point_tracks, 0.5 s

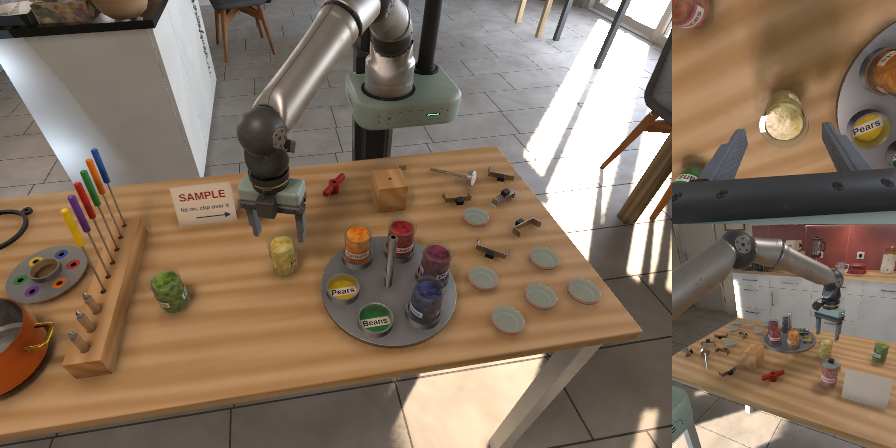R -111 15 783, 2 71 70, 98 12 -15, 79. Base. Camera 667, -2 -71 -70
0: (269.8, 182.5, 0.699)
1: (253.9, 227.6, 0.790)
2: (302.6, 234.1, 0.775)
base: (0.000, 0.000, 0.000)

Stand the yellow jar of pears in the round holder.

0: (272.6, 198.9, 0.725)
1: (256.9, 240.7, 0.817)
2: (304.0, 247.2, 0.802)
